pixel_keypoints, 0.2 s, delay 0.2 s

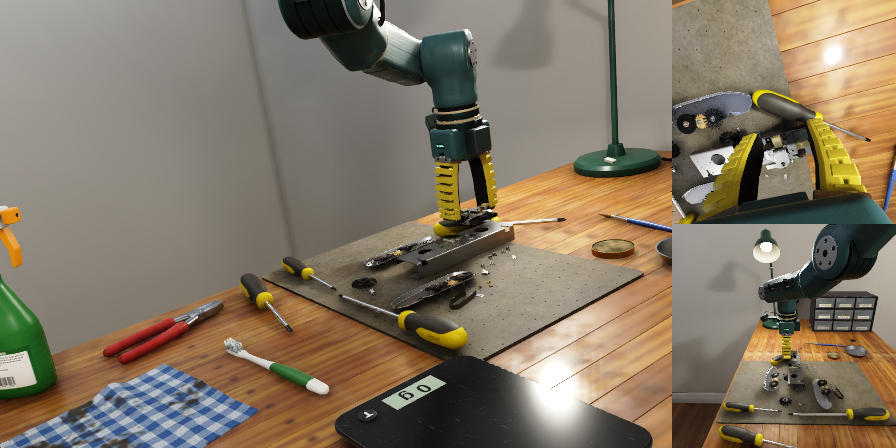R 204 -20 1065, 17 95 27, 82 -29 50, 55. Camera 356, -17 -95 -27

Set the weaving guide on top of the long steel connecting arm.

R623375503615499504648480502
